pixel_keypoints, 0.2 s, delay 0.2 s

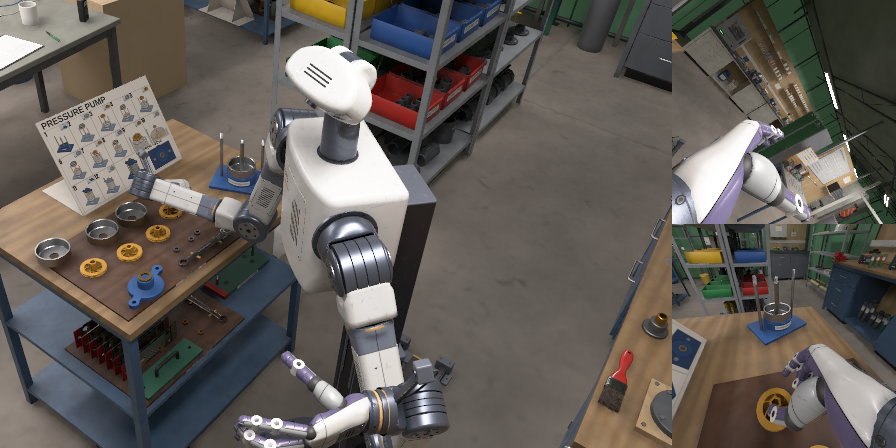R -493 -84 1985, -34 28 90, 89 -20 40, 29, tips 15 17 124, 15 77 125, 6 43 75, -10 40 67, -21 39 60. L -90 222 870, -88 -45 15, 41 -57 71, 96, tips 15 12 123, 21 -106 124, 4 -106 125, -13 -107 122, -28 -104 102. Base. Camera 1324, 11 -77 -63

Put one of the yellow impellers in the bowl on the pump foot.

R339437500325459499344454501t500500500i501499500m500500500r500500500l500500500 L511814500 B500500500
